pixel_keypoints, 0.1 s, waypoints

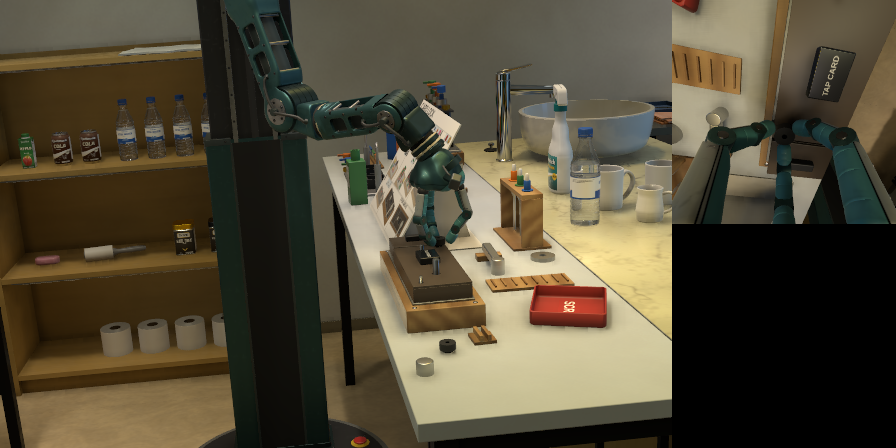R 190 21 1631, 6 96 26, -96 -2 28, 25, tips 0 -21 152, 18 10 152, -18 10 152. Base. Camera 1373, -7 -96 -26

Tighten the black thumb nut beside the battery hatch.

R599421499614513507588518493t500497500i501501499m497502499 B499500500
